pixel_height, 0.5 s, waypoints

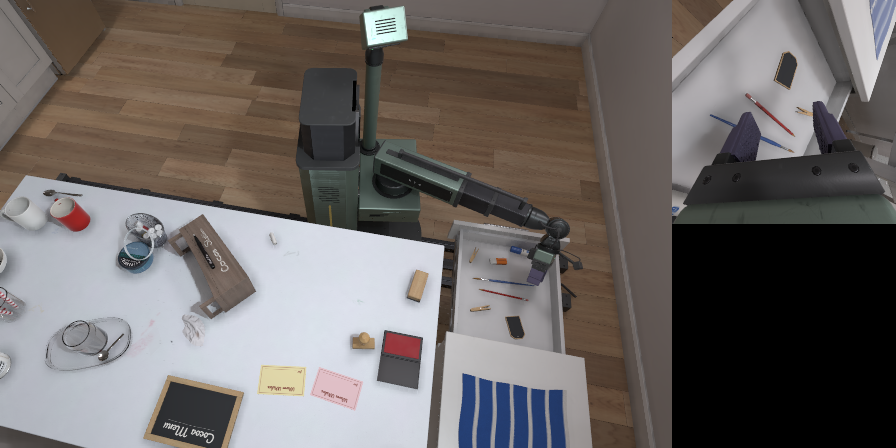R 637 1305 544, -28 67 -69, -55 -70 -45, 66. Base. Camera 1426, -2 86 51, 100 3 0

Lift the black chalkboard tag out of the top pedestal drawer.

R526302075537541466500 B500500500
